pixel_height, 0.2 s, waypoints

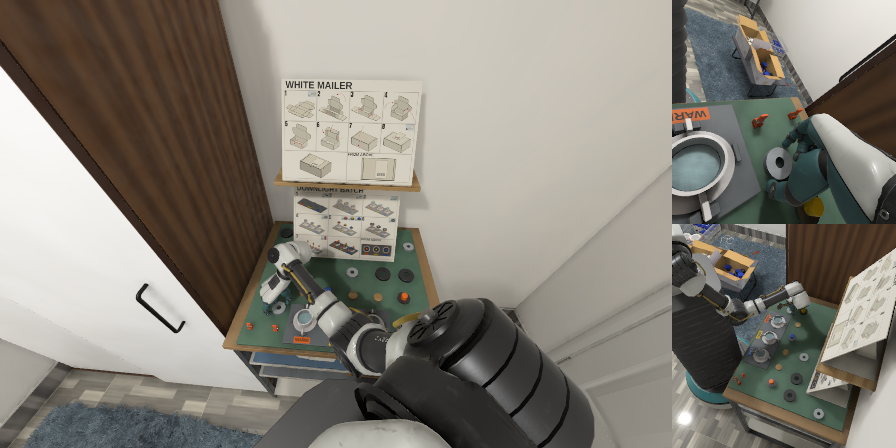R -196 723 378, 0 100 -1, -81 0 -58, 34, tips 15 13 124, 15 80 125, 6 43 74, -10 40 66, -21 39 60. Base. Head -43 42. Camera 754, 0 67 74, 100 0 0

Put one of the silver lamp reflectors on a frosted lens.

R278306029500500500501t500500500i499500500m500500500r500500500l500500500 B500500500
